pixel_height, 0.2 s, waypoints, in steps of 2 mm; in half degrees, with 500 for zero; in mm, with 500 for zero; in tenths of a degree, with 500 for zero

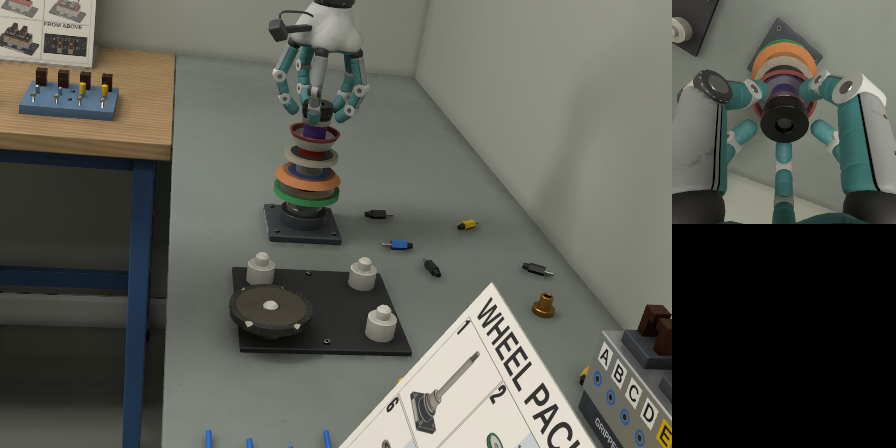R 28 366 1139, 0 100 0, 14 0 99, 57, tips 0 -36 147, 34 -11 147, 21 29 146, -22 30 147, -34 -11 146. Base. Camera 1384, 6 43 90, 99 -14 0

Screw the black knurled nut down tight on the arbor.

R317105509500449500501i501500500m500500500r500500499l499500500 B500500500
